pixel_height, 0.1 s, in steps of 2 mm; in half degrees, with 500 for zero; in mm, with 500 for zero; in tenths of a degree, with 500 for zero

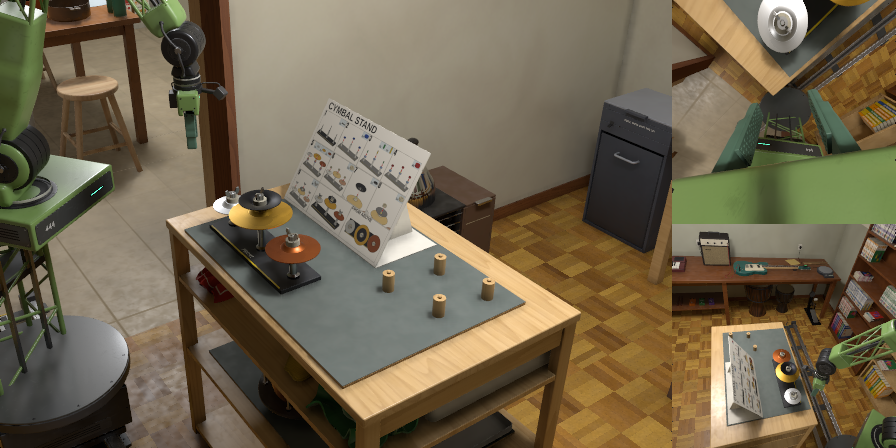R -347 794 1771, 0 100 0, 13 0 -99, 60. Base. Camera 1805, 0 50 87, 100 0 0

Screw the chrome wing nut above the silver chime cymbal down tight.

done
